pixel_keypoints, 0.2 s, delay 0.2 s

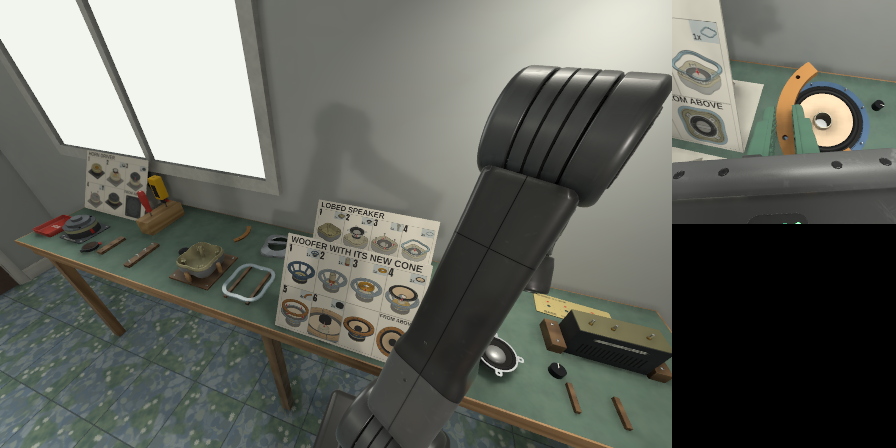R 389 111 737, 8 7 99, 100 3 -8, 16. Base. Camera 758, 0 -81 -59

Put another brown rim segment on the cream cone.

R641581625620573605628573606 B500500500
